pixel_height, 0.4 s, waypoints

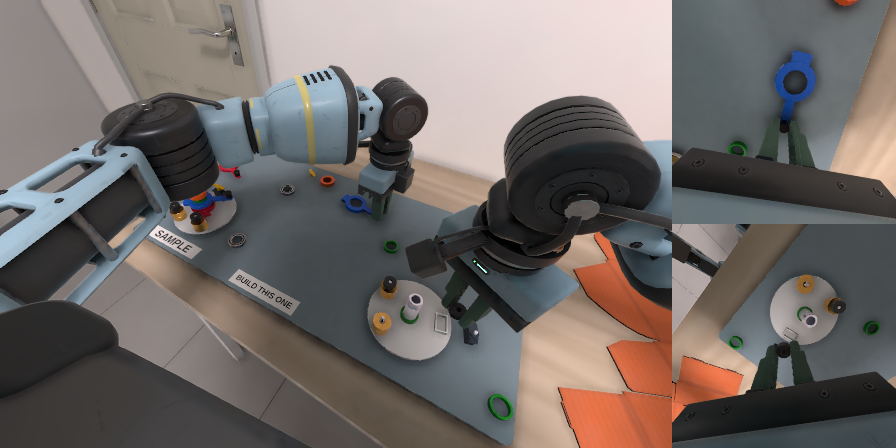R 153 314 153, 0 100 0, -47 0 88, 18. L 90 385 396, 1 100 1, 59 -1 81, 13. Base. Head 22 47. Camera 413, 0 73 68, 100 0 0

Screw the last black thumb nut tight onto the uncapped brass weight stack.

R402303095499434501491 L378214015499500501493 B500500500 E499500
